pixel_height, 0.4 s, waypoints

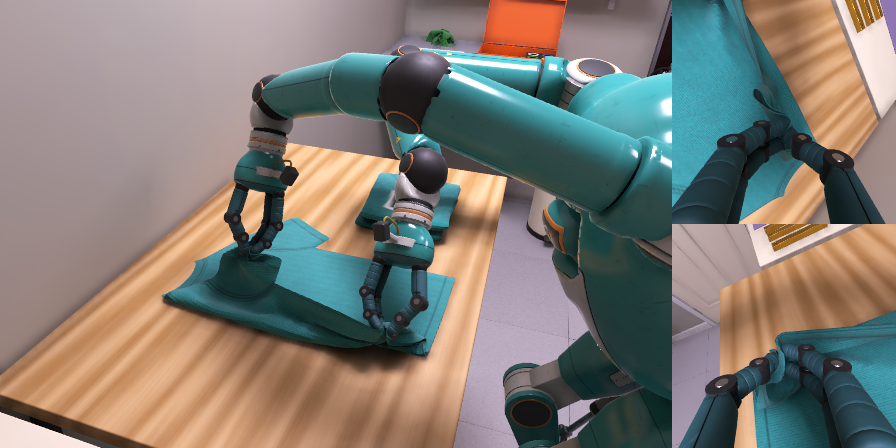R 83 522 616, -24 71 -66, -82 22 53, 1, tips 0 -13 146, 12 5 147, -12 6 147. L -126 478 750, -17 86 -47, -77 -41 -48, 0, tips 0 6 147, 12 -5 147, -12 -6 147. Base. Camera 572, 1 50 86, 100 -2 0

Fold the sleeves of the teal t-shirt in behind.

R383332052509509488499t500516492i500488495m500488495 L235244117508500497500t500468479i500524486m500525486
